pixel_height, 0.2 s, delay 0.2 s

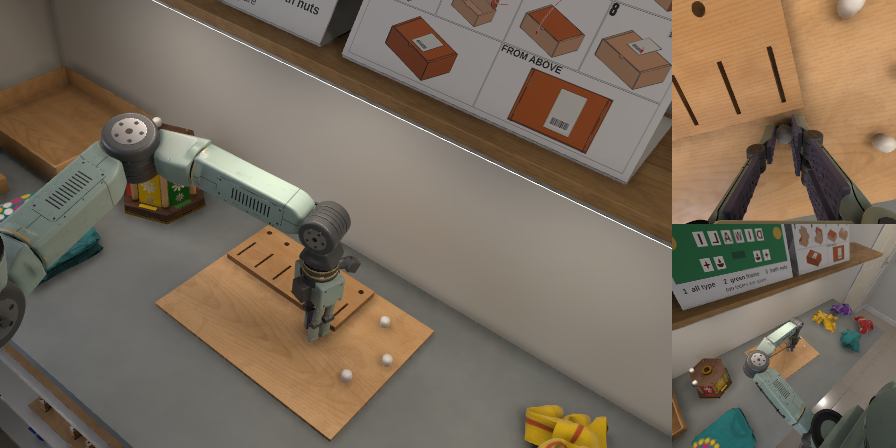R 51 997 851, 0 100 0, 59 0 -81, 18. Base. Camera 1025, 6 66 75, 100 -9 0

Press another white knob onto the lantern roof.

R313319042500501500490 B500500500
